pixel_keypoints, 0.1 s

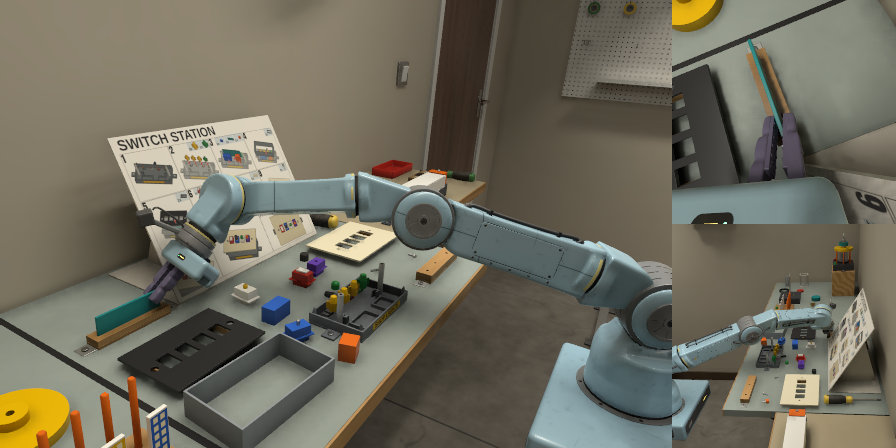R -294 110 808, -58 78 -24, -71 -34 61, 7. Camera 437, 5 -94 -34

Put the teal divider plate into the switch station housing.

R366513501321603504315595499
